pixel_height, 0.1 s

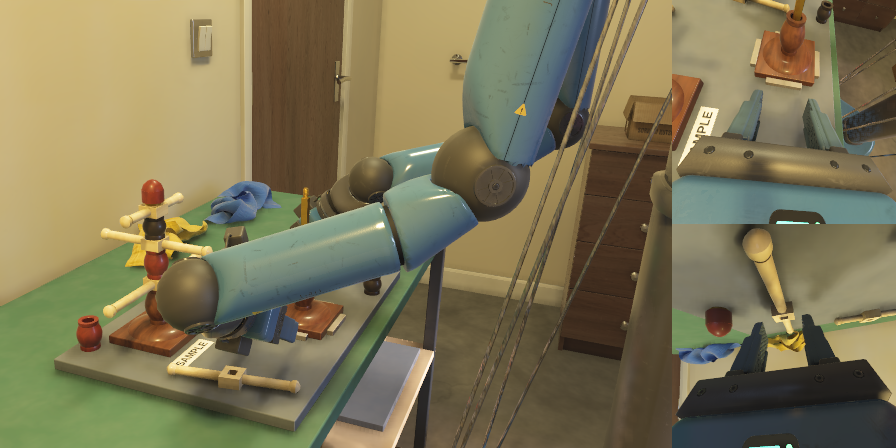R -75 420 1070, -64 70 31, -43 0 -90, 45. L -74 415 785, 28 56 78, 94 0 -34, 52. Base. Camera 480, 1 32 95, 100 -4 0

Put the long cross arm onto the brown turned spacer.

R276259044500500500500 L268326065 B500500500
